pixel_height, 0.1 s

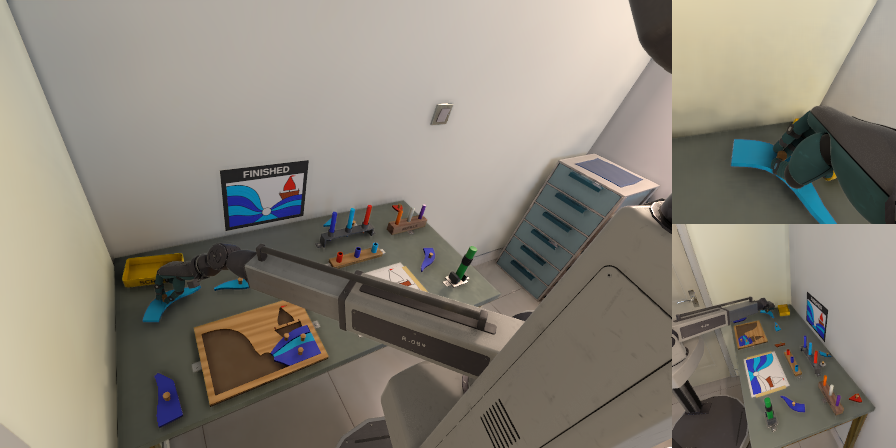R -370 790 587, -32 91 -26, -90 -22 37, 6, tips 16 36 122, 24 56 121, 7 57 123, -8 29 71, -17 31 63. Base. Camera 851, 9 62 78, 99 -14 0

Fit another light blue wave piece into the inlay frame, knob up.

R163295063500500500494t500505499i499498500m500497499r500500498l500500501 B500500500
